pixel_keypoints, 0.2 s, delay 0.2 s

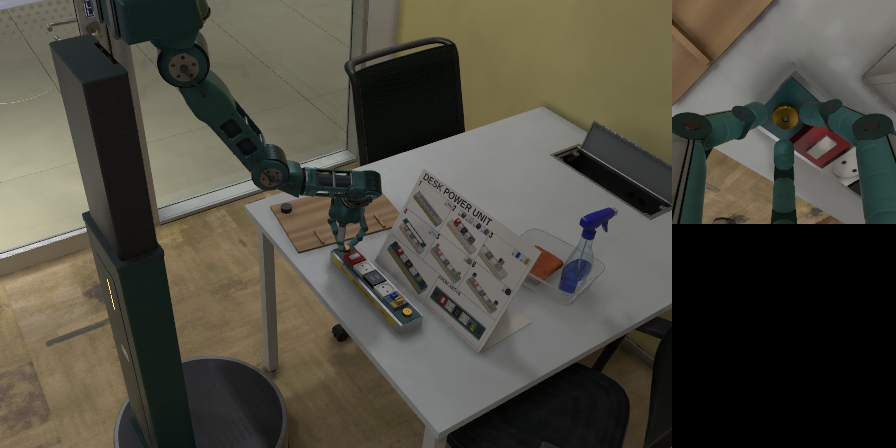R 26 50 1961, -3 78 62, 69 46 -55, 32, tips 0 -24 153, 21 12 153, -21 12 153. Base. Camera 1323, 2 -78 -62

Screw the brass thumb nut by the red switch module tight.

R510480504501524505516539503i500500500m500500500 B500500500
